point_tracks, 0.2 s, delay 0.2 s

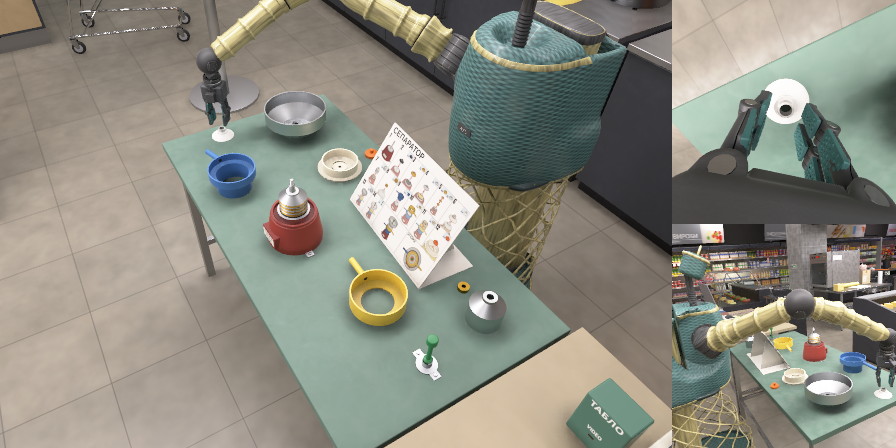R -437 -396 1964, 0 71 71, 99 12 -12, 42. Base. Camera 1192, 0 -70 -71
0: (213.1, 88.6, 1.879)
1: (210.4, 116.3, 1.967)
2: (226.3, 117.9, 1.960)
base: (0.000, 0.000, 0.000)

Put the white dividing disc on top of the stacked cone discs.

0: (213.8, 91.1, 1.882)
1: (211.0, 118.6, 1.971)
2: (226.9, 120.2, 1.964)
